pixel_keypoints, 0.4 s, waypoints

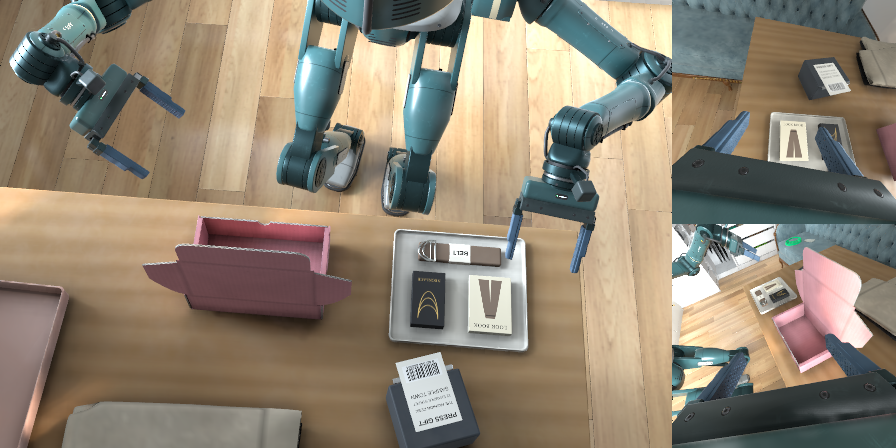R -276 -130 1224, 76 53 38, -38 83 -41, 110. L 327 53 1247, -17 94 28, -97 -21 10, 92. Base. Camera 1315, 1 -45 -90

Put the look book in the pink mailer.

R256306500 L723440500 B532439539
